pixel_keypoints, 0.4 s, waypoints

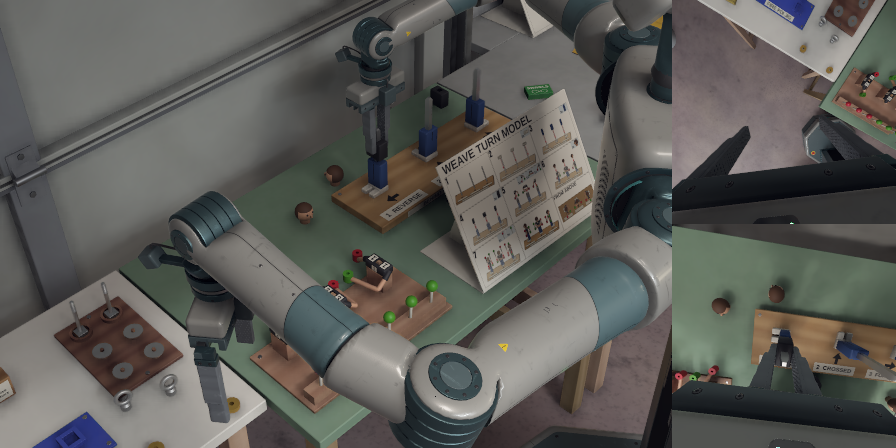R 89 -175 2063, 5 76 65, 73 -47 50, 26. L -140 201 1281, 5 76 65, 17 -65 74, 128. Base. Camera 1357, -5 -76 -65

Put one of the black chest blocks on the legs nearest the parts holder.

R539317504530395502549377505 L385628500
